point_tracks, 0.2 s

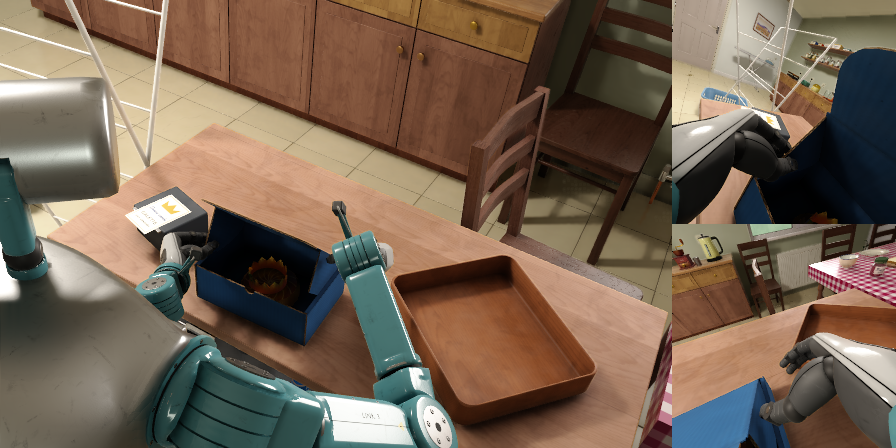R 27 65 1246, -50 14 85, 86 3 50, 60, tips 15 9 124, 21 84 125, 4 84 125. L -245 37 1310, 60 -14 79, 73 49 -47, 0, tips 16 -39 124, 22 -53 126, 4 -52 125. Base. Camera 1778, 9 -76 -65
0: (386.4, 252.0, 1.144)
1: (330.7, 258.4, 1.226)
2: (367.8, 258.5, 1.267)
3: (0.015, 0.009, 0.124)
4: (0.021, 0.084, 0.125)
5: (0.004, 0.084, 0.125)
10: (158.9, 252.6, 1.216)
11: (212.2, 244.7, 1.306)
12: (205.5, 239.5, 1.315)
13: (0.016, -0.039, 0.124)
14: (0.022, -0.053, 0.126)
15: (0.004, -0.052, 0.125)
base: (0.000, 0.000, 0.000)

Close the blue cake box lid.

0: (394.1, 234.6, 1.189)
1: (333.4, 242.2, 1.255)
2: (365.5, 242.8, 1.306)
4: (0.021, 0.085, 0.125)
10: (159.3, 252.8, 1.217)
11: (212.5, 245.3, 1.307)
12: (205.9, 240.1, 1.316)
13: (0.016, -0.054, 0.118)
14: (0.020, -0.041, 0.121)
15: (0.004, -0.050, 0.124)
